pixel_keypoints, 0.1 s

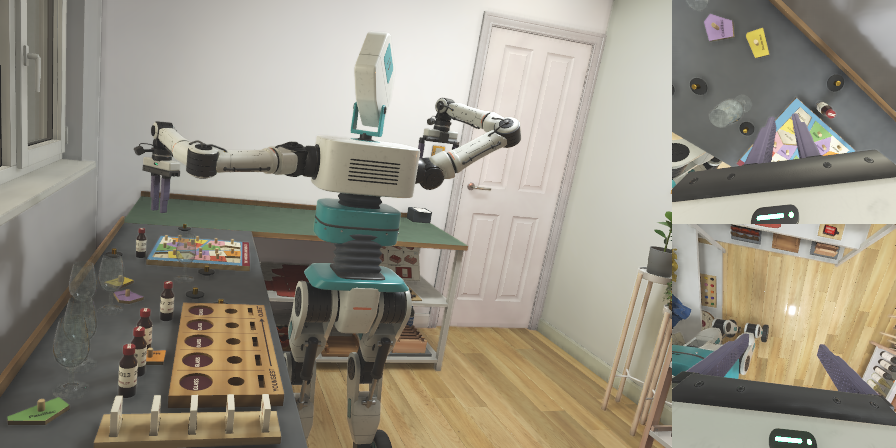R 394 -209 2031, -13 97 22, 96 7 27, 128. L -601 -54 1719, -13 97 22, -86 -22 47, 31. Base. Camera 614, 13 -97 -22

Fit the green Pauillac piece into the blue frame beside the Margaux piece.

R601376499580418499613424500 L326423499319472500329477500 B458500498
